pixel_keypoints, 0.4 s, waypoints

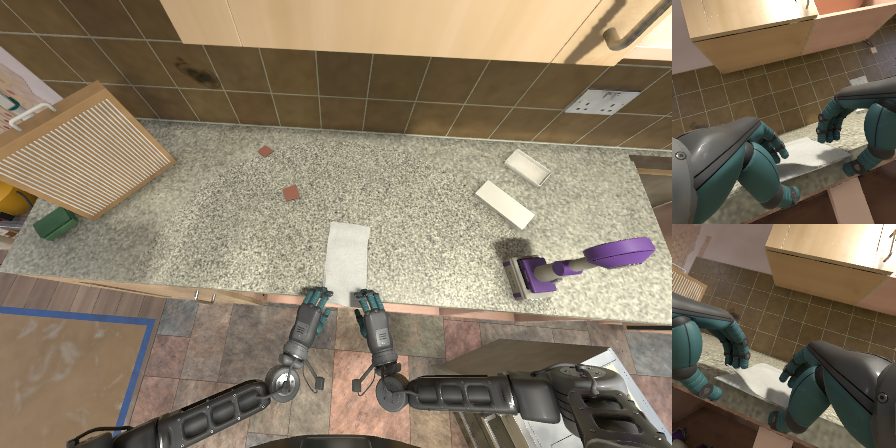R 64 226 741, -32 -33 88, 5 -94 -34, 44, tips 15 17 124, 21 76 125, 4 76 125, -12 77 122. L -24 224 742, 42 -25 87, -6 95 30, 43, tips 15 -18 124, 21 -76 125, 4 -76 125, -13 -77 122. Head 0 69. Camera 1696, 0 -36 -93

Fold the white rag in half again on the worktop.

R541657515520625514522594503t500500501i501499501r500500500 L470648518491621516492592503t500501500i500499500m500499500r500500500
